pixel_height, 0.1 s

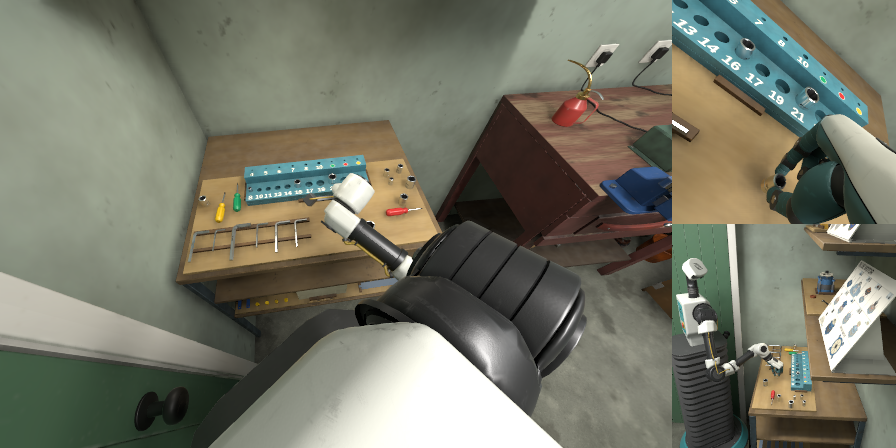R 11 610 469, 1 100 -1, -15 1 99, 4, tips 15 32 124, 16 59 125, 6 44 71, -10 40 63, -21 39 57. Base. Head -43 55. Camera 658, 0 82 57, 100 0 0

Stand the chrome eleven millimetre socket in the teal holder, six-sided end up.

R334204069502494498496t501509497i501491497m500500498r500500498l501500499 B500500500 E500499
